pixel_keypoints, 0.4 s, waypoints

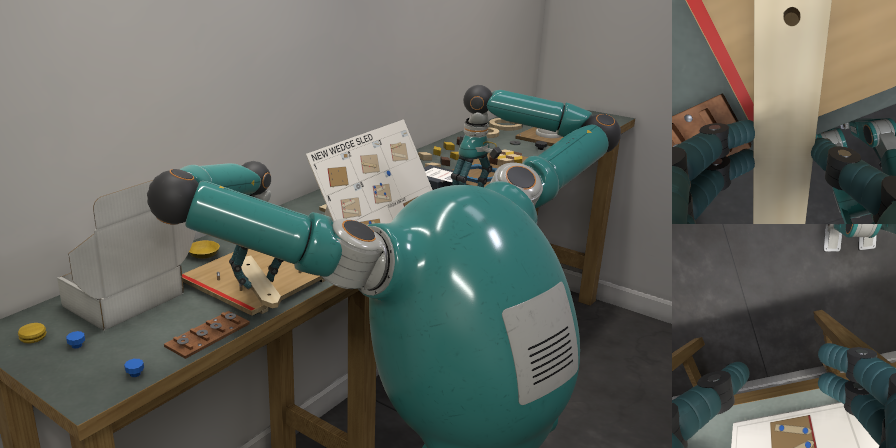R 351 -91 1958, 0 92 40, -77 25 -58, 49, tips 0 -34 146, 12 32 147, -12 32 147. L -172 119 1681, 0 92 39, 92 -15 35, 36, tips 0 27 145, 12 -26 146, -12 -27 146. Base. Camera 865, 0 -92 -40

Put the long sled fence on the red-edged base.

R637380500643441501624451499t500500500i500500500m500500500 L446492533456565522440561543t500478493i500517495m500517495 B500500500
